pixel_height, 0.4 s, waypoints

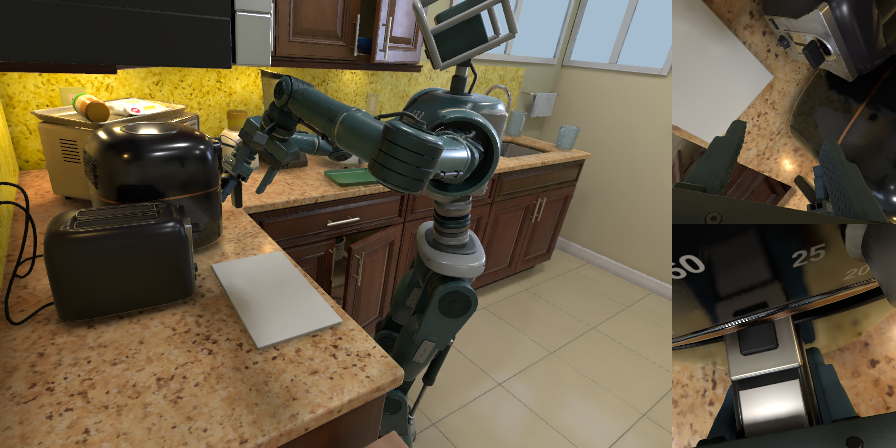R -309 448 1109, -46 82 -33, -59 0 81, 36. L -163 286 821, -45 87 19, -79 -49 38, 60. Base. Camera 549, 3 42 91, 100 -8 0

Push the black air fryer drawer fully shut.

R217193101500496500490 L248177262
